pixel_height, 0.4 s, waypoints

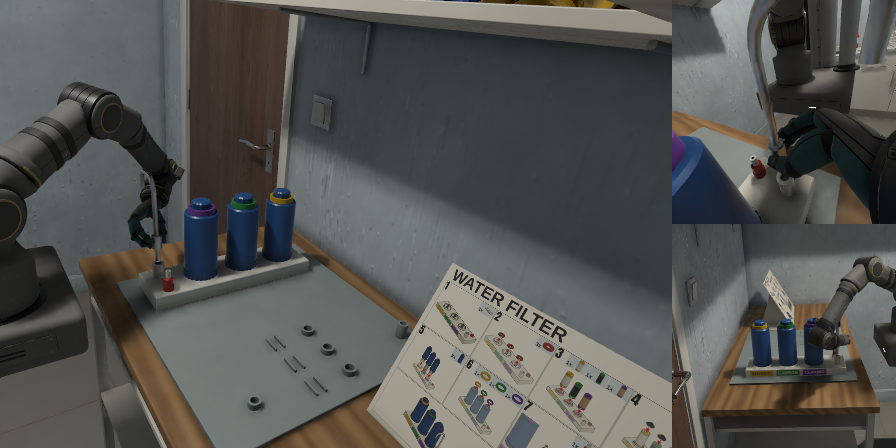R -343 472 909, 61 56 -55, -68 1 -74, 15, tips 13 26 104, 21 53 105, 6 54 106. Base. Camera 608, 5 39 92, 99 -12 0

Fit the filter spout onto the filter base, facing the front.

R157241132505501506485t502522491i498488496m499488495 B500500500
